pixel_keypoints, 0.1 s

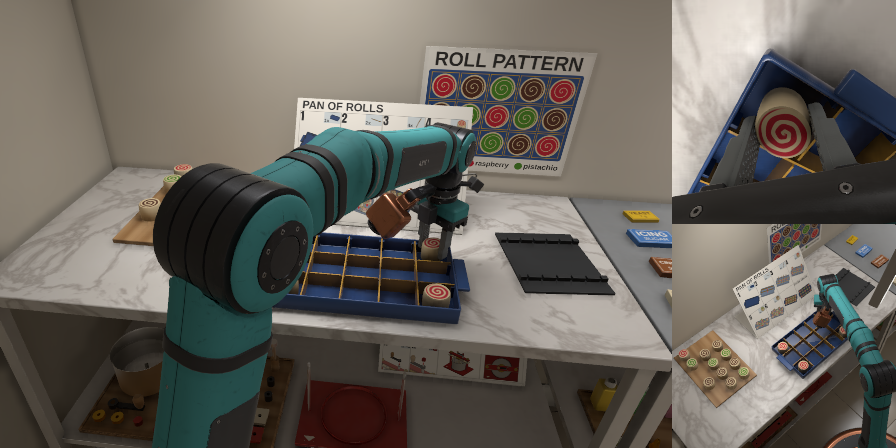R 205 49 992, -2 85 52, 62 42 -66, 43. Base. Camera 599, 2 -85 -52

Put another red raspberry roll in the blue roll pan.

R602468508584532506605550510 B500500500
